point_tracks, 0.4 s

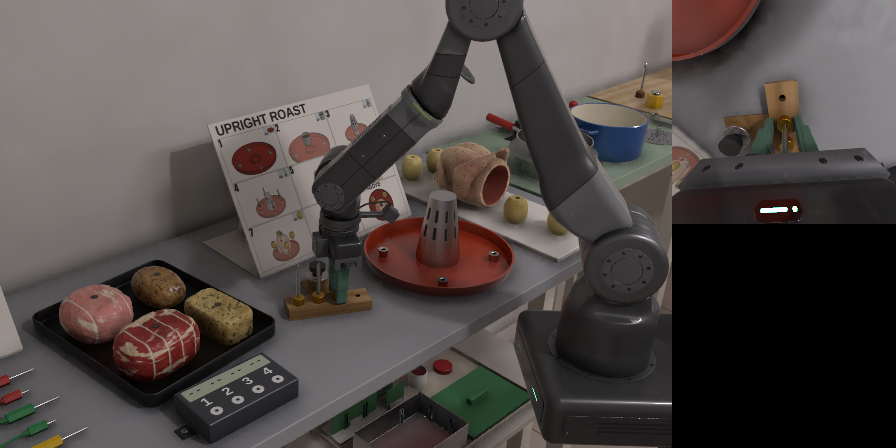R 4 116 1394, -3 89 45, 27 44 -86, 30. Camera 763, 2 -89 -45
0: (339.0, 228.2, 1.341)
1: (333.4, 282.0, 1.416)
2: (341.1, 296.5, 1.373)

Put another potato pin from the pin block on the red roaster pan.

0: (339.0, 227.0, 1.340)
1: (334.5, 283.2, 1.408)
2: (339.7, 292.9, 1.379)
